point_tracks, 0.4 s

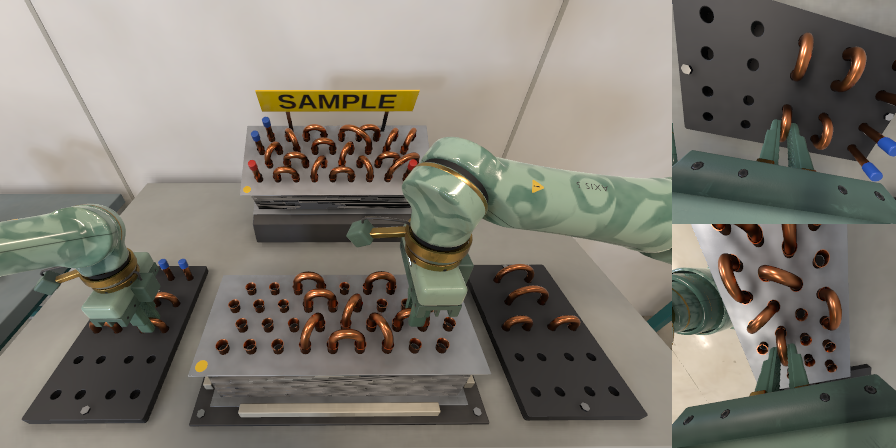R 111 123 424, 1 76 65, -1 -65 76, 12. L -331 172 538, 0 76 65, -1 -65 76, 12. Base. Head 0 41. Camera 526, 0 -76 -65
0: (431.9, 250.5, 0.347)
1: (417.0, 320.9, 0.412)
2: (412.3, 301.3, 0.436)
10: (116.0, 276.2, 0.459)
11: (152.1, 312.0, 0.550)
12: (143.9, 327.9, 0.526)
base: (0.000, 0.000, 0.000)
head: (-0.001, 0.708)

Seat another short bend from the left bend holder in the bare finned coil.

0: (432.8, 251.8, 0.347)
1: (418.4, 325.2, 0.409)
2: (412.2, 299.3, 0.441)
10: (112.2, 271.0, 0.452)
11: (147.9, 311.0, 0.537)
12: (142.6, 321.2, 0.522)
